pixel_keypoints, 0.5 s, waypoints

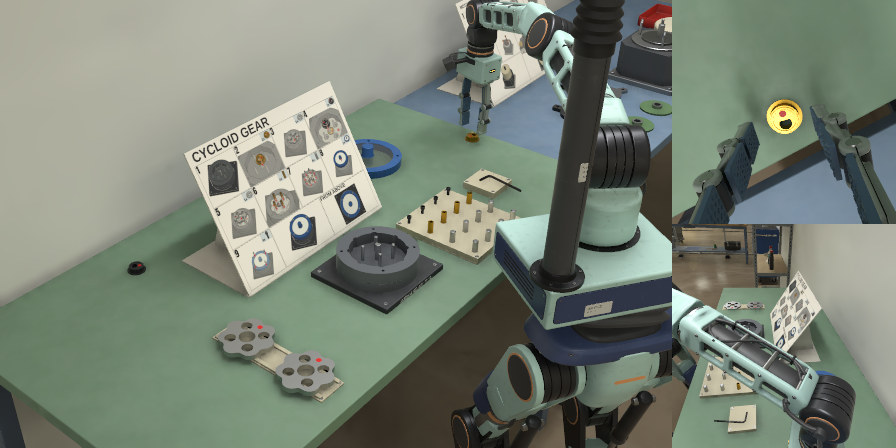R 343 -256 2270, -1 84 54, -57 -45 69, 52. Base. Camera 1064, 0 -84 -55

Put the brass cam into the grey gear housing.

R641282503646357503627341503
